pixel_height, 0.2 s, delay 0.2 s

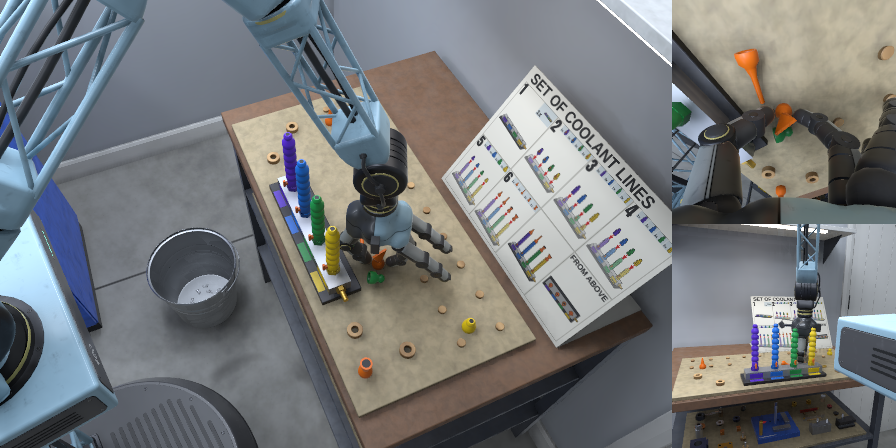R 81 918 539, 5 100 0, 99 -5 -16, 26, tips 0 -25 176, 30 124 157, 0 24 178, -30 124 157. Base. Camera 957, 0 83 56, 100 0 0

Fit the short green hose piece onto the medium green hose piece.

R378256039500500500476t500508500i500500500m500493500r500500500 B500500500
